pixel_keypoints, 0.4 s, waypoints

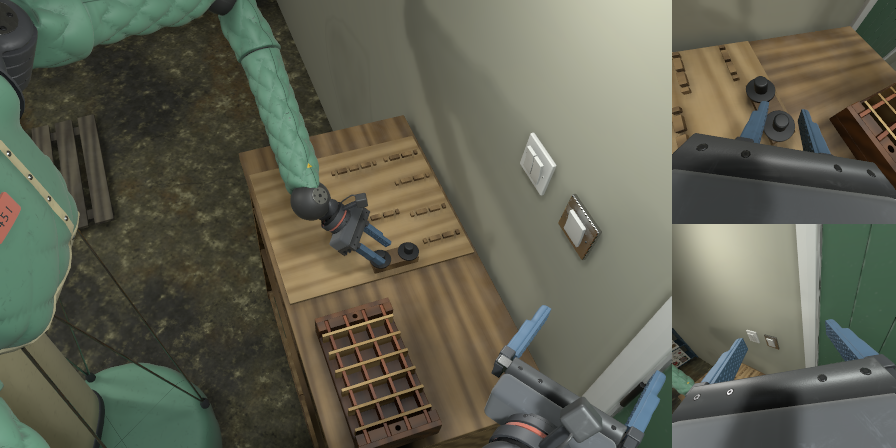R 261 128 638, 63 -55 54, 77 47 -42, 110. L 105 62 1447, 77 54 34, -31 78 -55, 42. Camera 1285, 0 -58 -81

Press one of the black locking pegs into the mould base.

R701818500698636500819743500 L505502508541561509548529509
